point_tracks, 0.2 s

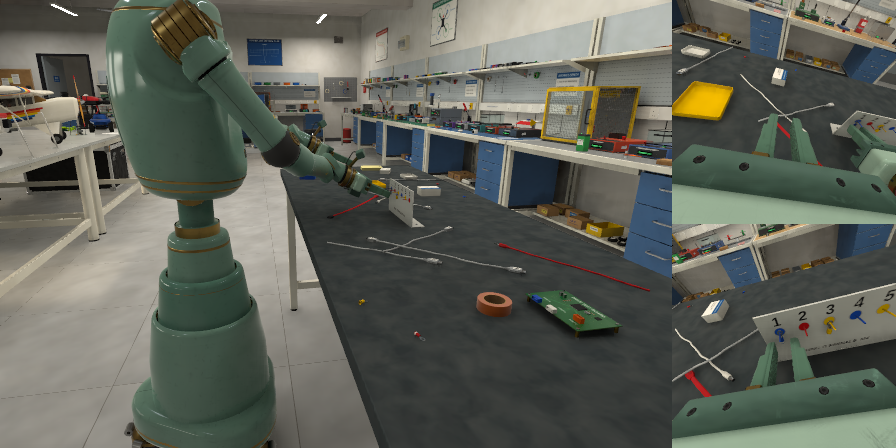R 156 -99 1342, 90 34 28, 19 29 -94, 20. L 41 -222 1489, 90 35 26, 17 28 -95, 19. Base. Camera 354, 0 -96 -29
0: (350.7, 177.9, 1.308)
1: (382.2, 190.5, 1.361)
2: (385.8, 193.3, 1.324)
10: (315.8, 147.0, 1.457)
11: (347.8, 161.1, 1.471)
12: (345.6, 159.7, 1.507)
base: (0.000, 0.000, 0.000)

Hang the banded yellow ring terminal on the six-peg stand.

0: (345.8, 175.9, 1.303)
1: (377.6, 188.6, 1.356)
2: (381.1, 191.3, 1.319)
10: (315.7, 147.0, 1.457)
11: (347.8, 161.1, 1.471)
12: (345.6, 159.7, 1.507)
